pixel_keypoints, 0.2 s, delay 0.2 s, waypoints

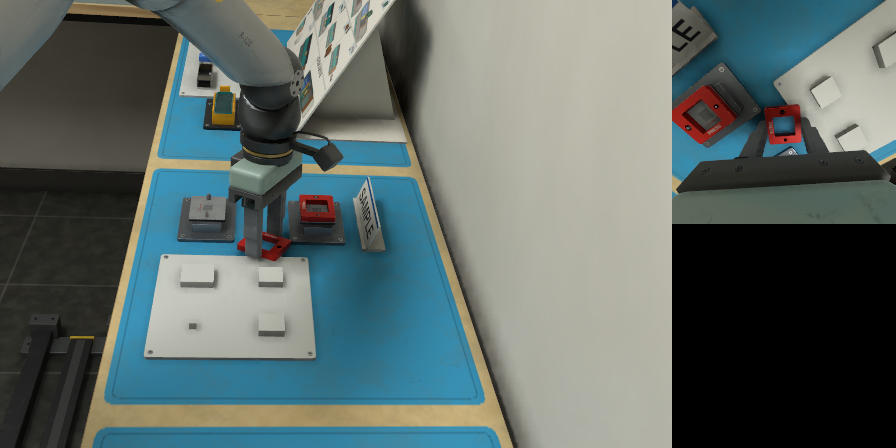R -95 19 1044, -8 87 49, -41 42 -81, 47. Camera 1440, 9 -83 -55

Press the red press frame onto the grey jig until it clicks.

R429362484434475482417503489
